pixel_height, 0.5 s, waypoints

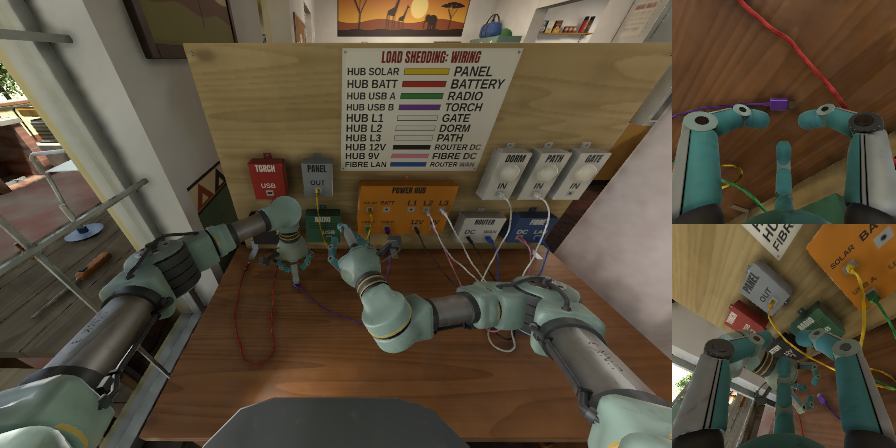R 18 351 431, -31 0 95, 16 99 5, 32, tips 0 -24 147, 21 12 146, -21 12 146. L -130 557 491, 0 100 -1, -96 0 30, 36, tips 0 26 132, 23 -13 133, -22 -13 132. Base. Head 0 36. Camera 609, 0 59 81, 100 0 0

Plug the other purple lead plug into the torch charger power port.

R343234257t500500500i500500500m500500500 L295285000500499500500t500500500i500500500m500500500 B500500500
